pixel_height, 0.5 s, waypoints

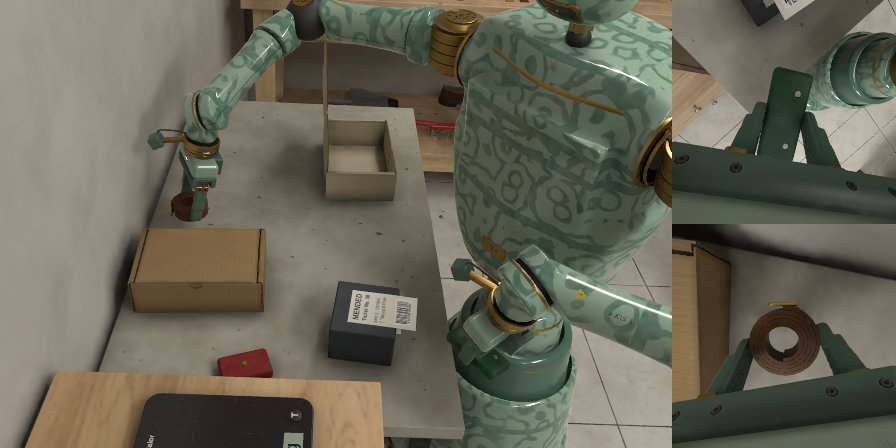R -256 843 1092, -21 97 -10, -40 1 92, 72. L 250 775 674, -11 95 30, 81 -9 58, 41. Base. Camera 911, 3 63 78, 100 -5 0

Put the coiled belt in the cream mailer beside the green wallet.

R237194105500495500492 L478347136500500500494 B500500500
